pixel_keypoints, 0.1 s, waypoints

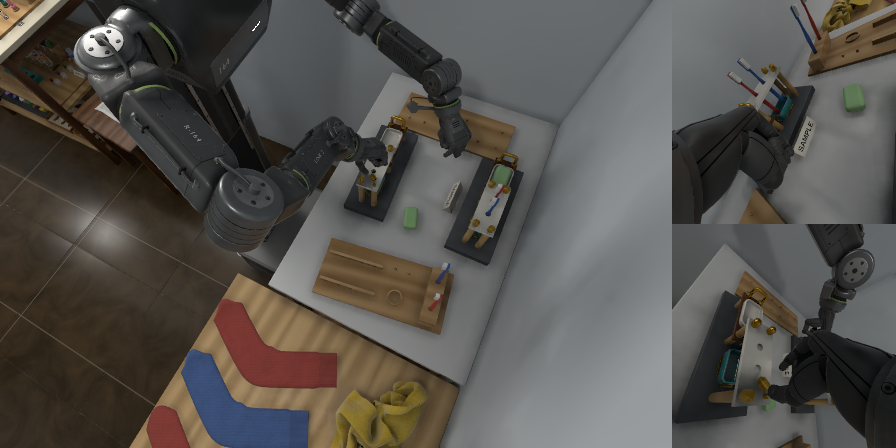R 89 -141 926, 20 54 82, 80 -57 18, 13, tips 13 21 104, 13 57 105, 5 36 62, -8 34 56, -18 33 51. L 291 -185 990, 8 40 91, -46 -80 39, 0, tips 17 -37 68, 15 -40 104, 5 -37 62, -9 -34 56, -19 -32 50. Base. Camera 978, -8 -39 -92

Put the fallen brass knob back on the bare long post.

R529366512531423512540414510t500501500i500500500m500500500r500499500l500500500 L618349500t500501500i500500501m500500500r500500500l500500500 B500500500
